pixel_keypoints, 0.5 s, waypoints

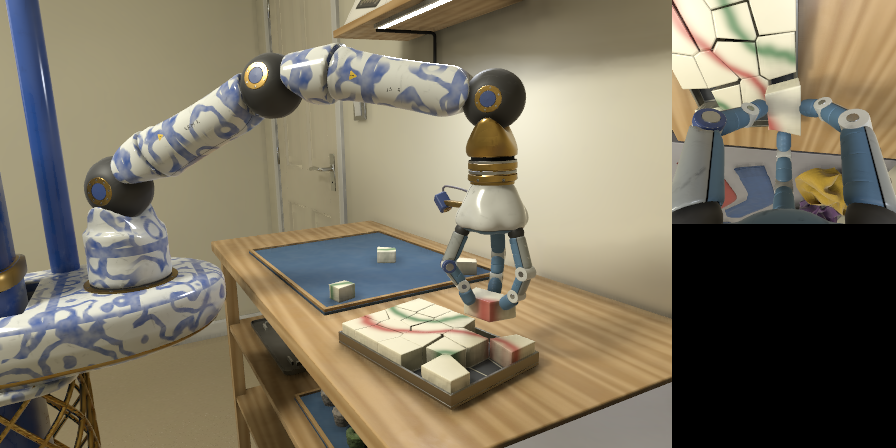R 206 93 629, 5 98 19, 100 -5 1, 38, tips 0 -28 146, 24 13 146, -22 12 146. Base. Camera 310, -4 -98 -19

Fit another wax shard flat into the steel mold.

R656489502638621504670618503t500505498i495495498m501500499 B500500500
